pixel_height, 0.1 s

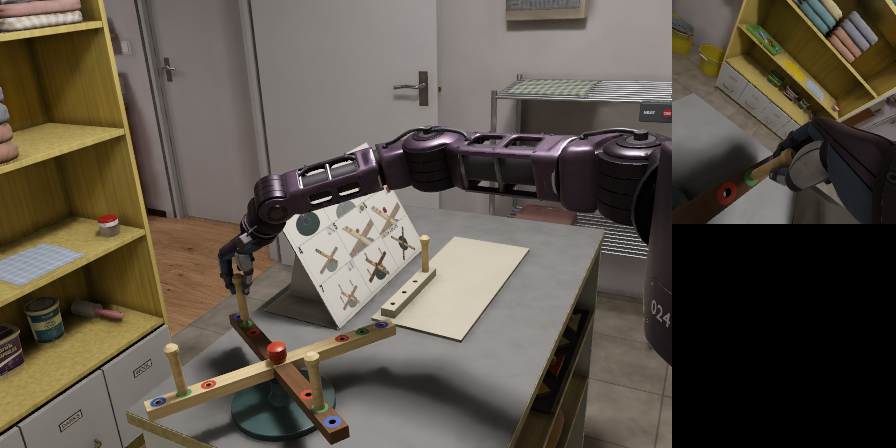R -210 513 993, 1 100 -1, -83 2 55, 7, tips 13 29 105, 20 50 106, 5 47 105, -9 35 47, -18 35 43. Base. Camera 666, -3 38 93, 100 7 0

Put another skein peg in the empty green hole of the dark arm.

R241291144500500500493t504526488i497484493m499489494r500500500l500500500 B500500500
